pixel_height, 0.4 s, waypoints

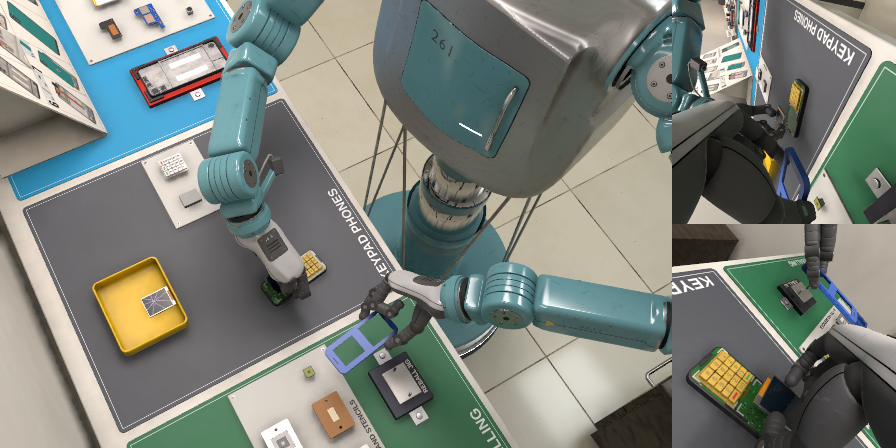R -25 1114 469, -1 100 0, 64 1 -77, 18, tips 17 23 107, 17 70 108, 6 44 65. L 120 1058 372, -51 76 -40, 63 0 -78, 27, tips 15 -18 124, 15 -74 125, 6 -46 62. Base. Camera 1145, 5 89 46, 100 -5 0

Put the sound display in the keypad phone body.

R282283011500500499485t500503499i501496498m500500500 L377326088500500500485t501482496i502517496m500500500 B500500500
